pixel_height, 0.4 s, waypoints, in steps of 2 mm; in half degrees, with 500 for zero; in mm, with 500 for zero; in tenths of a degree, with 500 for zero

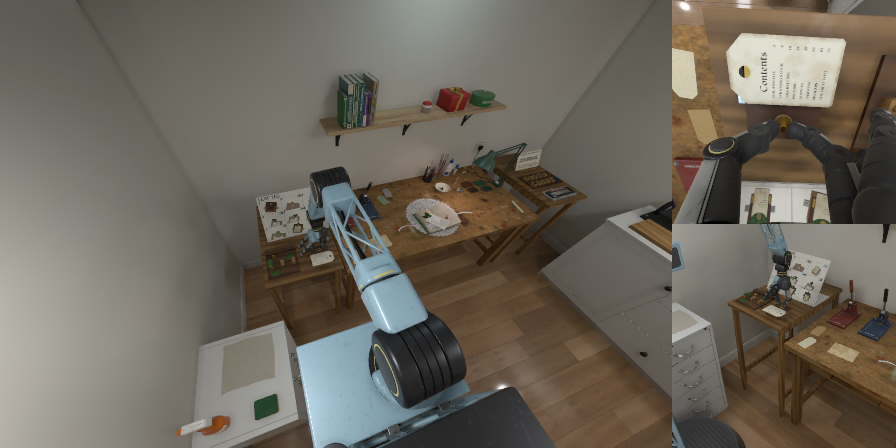R -106 1129 804, 0 100 0, -96 0 -30, 9, tips 0 -18 176, 30 114 166, 0 14 179, -30 114 165. Base. Camera 2043, 0 75 66, 100 0 0

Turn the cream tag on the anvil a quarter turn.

R318246453500500500491t500503499i500500500m500495498r500500500 B500500500
